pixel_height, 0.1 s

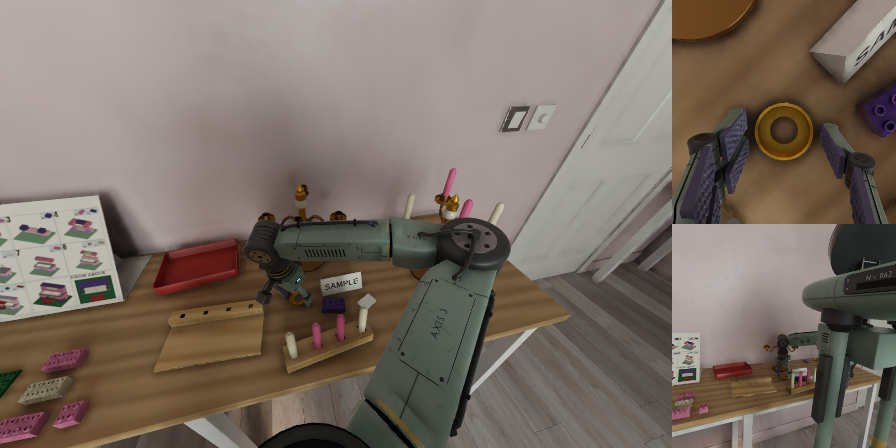R -111 538 391, 13 97 20, 85 0 -53, 64. Base. Camera 562, 0 59 80, 100 0 0

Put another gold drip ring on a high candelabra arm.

R296294023500500500477
